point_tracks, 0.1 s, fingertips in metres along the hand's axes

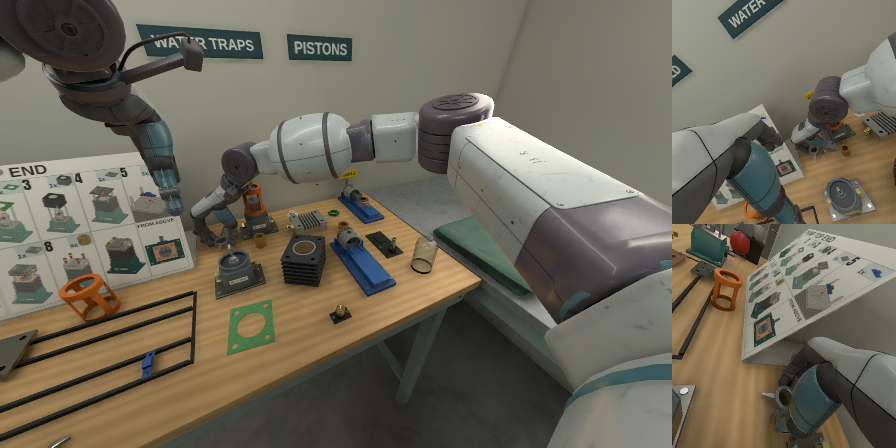R -329 45 651, 1 84 55, -100 -4 8, 38, tips 22 28 153, 30 87 154, 6 86 155. L -287 -61 395, 0 84 55, 57 45 -69, 119, tips 22 14 152, 30 -130 154, 6 -130 154. Base. Camera 417, 0 -84 -55
0: (206.9, 201.6, 0.586)
1: (229.9, 239.3, 0.649)
2: (210.4, 238.4, 0.653)
3 thumb: (0.022, 0.028, 0.153)
4 index: (0.030, 0.087, 0.154)
5 middle: (0.006, 0.086, 0.155)
10: (136.6, 111.6, 0.329)
11: (172.7, 203.6, 0.347)
12: (167.2, 175.6, 0.443)
13 thumb: (0.022, 0.014, 0.152)
14 index: (0.030, -0.130, 0.154)
15 middle: (0.006, -0.130, 0.154)
base: (0.000, 0.000, 0.000)

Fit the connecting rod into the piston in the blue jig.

0: (207.2, 202.3, 0.587)
1: (228.9, 239.8, 0.651)
2: (212.0, 239.0, 0.655)
3 thumb: (0.022, 0.029, 0.153)
4 index: (0.030, 0.082, 0.154)
5 middle: (0.006, 0.083, 0.155)
10: (136.5, 111.6, 0.329)
11: (172.7, 203.6, 0.347)
12: (167.1, 175.6, 0.443)
